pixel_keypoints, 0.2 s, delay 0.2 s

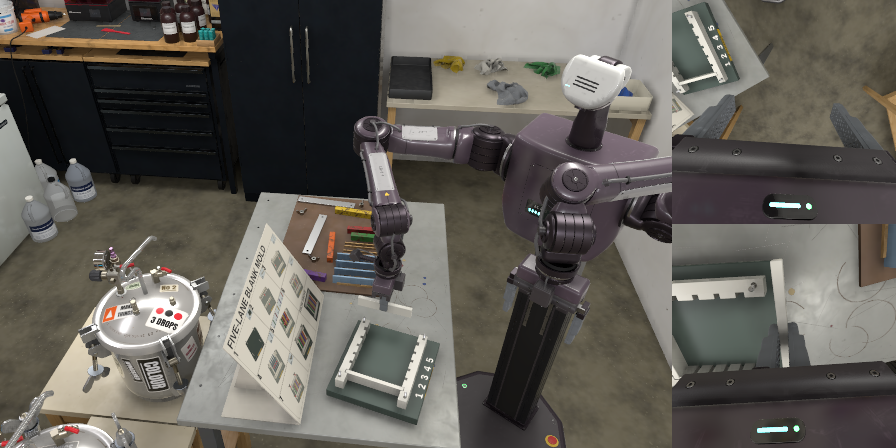R 129 213 1424, 0 78 63, 32 -59 74, 9. L 374 177 993, 1 78 62, 76 40 -51, 110. Base. Camera 1162, -1 -78 -62

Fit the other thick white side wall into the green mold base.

R558596463554650467556641462 L716571500735668500669616500 B500500500
